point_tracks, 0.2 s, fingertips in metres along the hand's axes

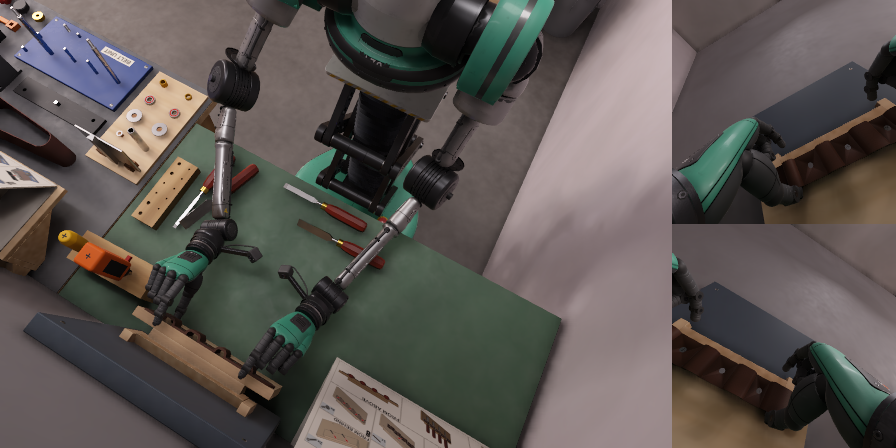R -312 174 730, -33 92 -21, -2 -23 -97, 44, tips 14 3 124, 15 81 125, 6 44 74, -10 40 66, -22 39 60. L -154 259 706, -66 73 -16, 2 23 97, 43, tips 14 -4 124, 15 -80 125, 6 -44 74, -10 -40 67, -21 -39 60. Base. Camera 1732, 4 -33 -94
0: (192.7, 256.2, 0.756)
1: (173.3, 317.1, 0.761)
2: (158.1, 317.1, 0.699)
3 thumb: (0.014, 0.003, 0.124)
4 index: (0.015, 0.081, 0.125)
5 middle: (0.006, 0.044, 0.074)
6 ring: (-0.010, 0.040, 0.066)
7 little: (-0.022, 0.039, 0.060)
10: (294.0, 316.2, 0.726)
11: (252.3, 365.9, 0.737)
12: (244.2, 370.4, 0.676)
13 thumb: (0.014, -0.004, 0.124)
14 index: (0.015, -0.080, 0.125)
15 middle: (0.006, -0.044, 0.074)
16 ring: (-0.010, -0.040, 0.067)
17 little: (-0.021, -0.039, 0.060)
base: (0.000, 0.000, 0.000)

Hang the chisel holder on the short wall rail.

0: (191.1, 254.5, 0.746)
1: (167.9, 316.8, 0.738)
2: (156.3, 315.1, 0.690)
3 thumb: (0.015, 0.014, 0.124)
4 index: (0.015, 0.080, 0.126)
7 little: (-0.021, 0.038, 0.059)
10: (294.1, 314.8, 0.716)
11: (249.7, 366.7, 0.713)
12: (244.2, 368.6, 0.668)
13 thumb: (0.015, -0.014, 0.124)
16 ring: (-0.010, -0.041, 0.067)
17 little: (-0.021, -0.039, 0.059)
